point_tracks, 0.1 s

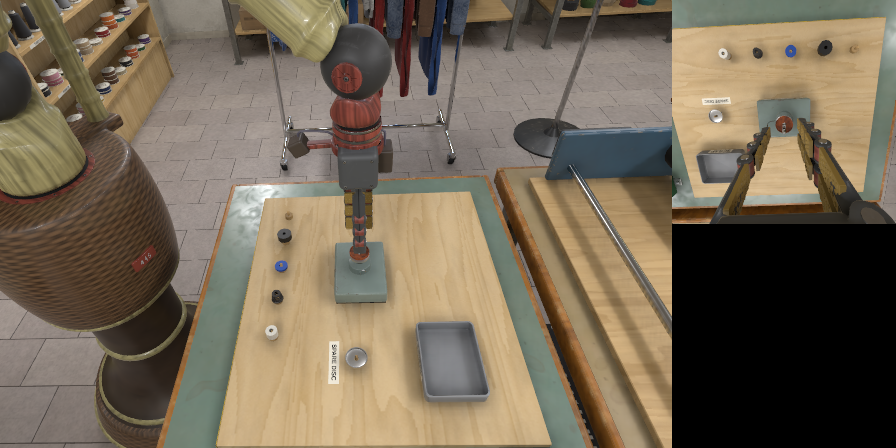R 38 10 679, 5 71 70, 2 -71 71, 44. Camera 623, -6 -70 -71
0: (357.0, 170.4, 0.594)
1: (358.6, 243.9, 0.656)
2: (357.8, 215.8, 0.701)

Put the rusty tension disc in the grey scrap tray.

0: (357.2, 183.4, 0.611)
1: (359.1, 253.9, 0.673)
2: (358.2, 225.8, 0.718)
